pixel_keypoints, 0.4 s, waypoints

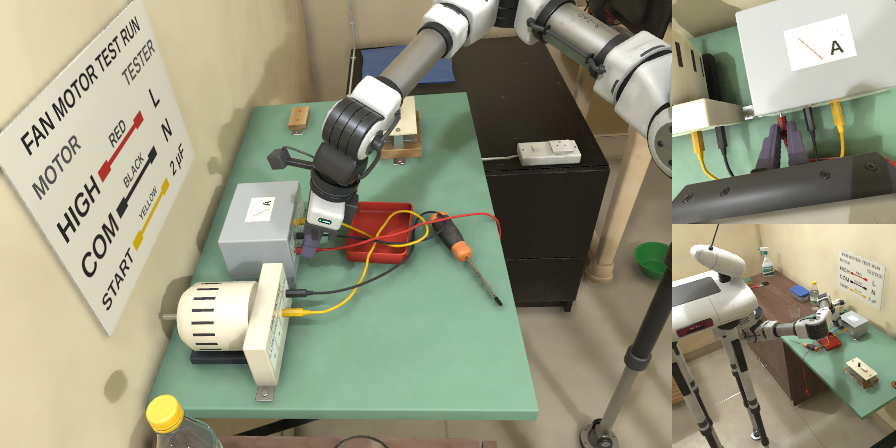R -42 34 849, -29 71 65, 7 -66 75, 10. Base. Camera 1485, -11 -75 -65

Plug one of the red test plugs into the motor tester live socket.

R489447503465538506467525497 B500500500
